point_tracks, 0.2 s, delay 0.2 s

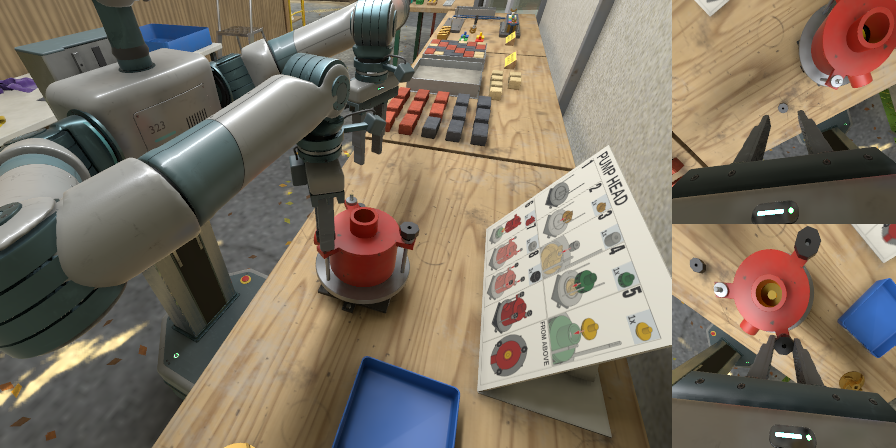R -19 20 593, 2 74 67, 18 65 -73, 32. L 73 -162 763, 3 75 66, -69 49 -53, 51. Base. Camera 586, -2 -75 -67
0: (320.7, 177.8, 0.513)
1: (322.0, 224.4, 0.613)
2: (326.7, 244.5, 0.574)
10: (369.4, 99.9, 0.683)
11: (356.9, 158.2, 0.744)
12: (376.9, 146.2, 0.782)
base: (0.000, 0.000, 0.000)

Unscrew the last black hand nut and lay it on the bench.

0: (316.7, 174.7, 0.488)
1: (320.1, 230.0, 0.576)
2: (321.8, 238.1, 0.561)
10: (376.9, 104.8, 0.646)
11: (363.2, 165.7, 0.707)
12: (383.8, 152.7, 0.745)
